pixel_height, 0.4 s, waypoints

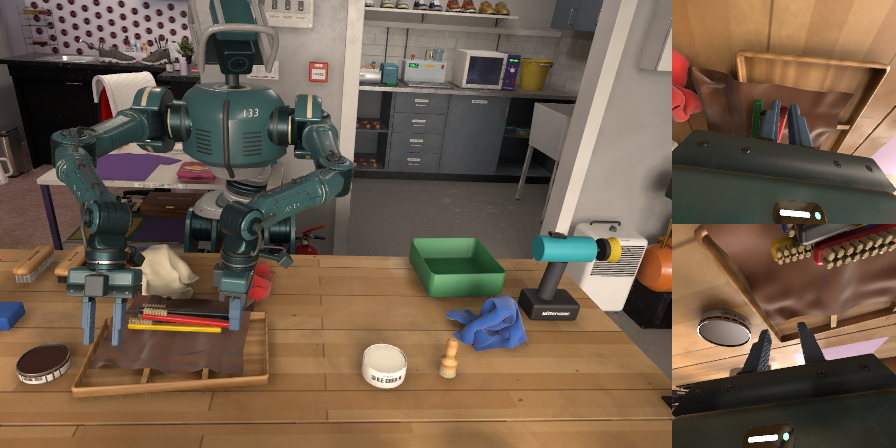R -379 546 646, 1 90 -44, 100 0 2, 38. L -164 560 729, -8 99 -7, 1 -7 -100, 13. Base. Camera 604, 2 43 90, 100 -6 0

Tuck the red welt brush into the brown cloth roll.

R102336058 L235319044500500500515 B500501500
